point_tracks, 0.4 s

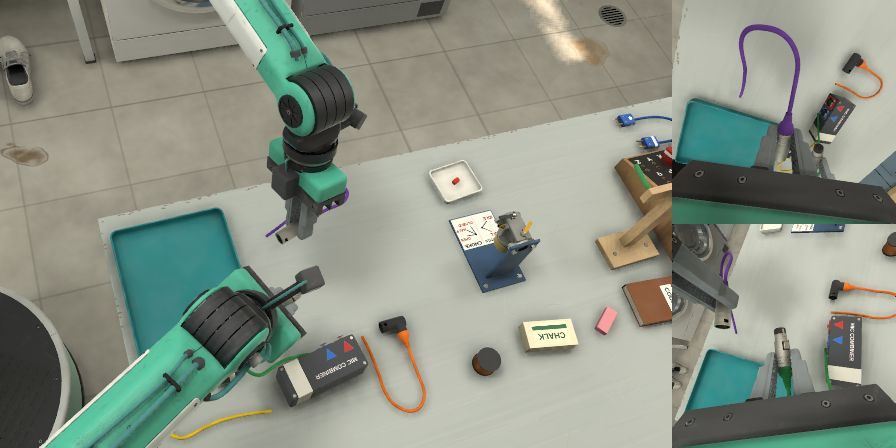R -72 106 911, 21 -2 98, 66 74 -13, 17. L -51 0 951, -13 71 70, 63 60 -49, 18. Camera 988, 15 -48 -86
0: (251.4, 315.9, 0.794)
1: (272.1, 291.4, 0.913)
2: (290.2, 312.4, 0.908)
10: (307.2, 157.0, 0.867)
11: (306.5, 231.3, 0.941)
12: (290.5, 215.2, 0.960)

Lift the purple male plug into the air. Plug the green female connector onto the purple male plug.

0: (203.2, 313.2, 0.748)
1: (226.3, 280.3, 0.865)
2: (235.6, 293.0, 0.867)
10: (276.9, 164.7, 0.835)
11: (282.6, 242.7, 0.905)
12: (273.1, 235.2, 0.916)
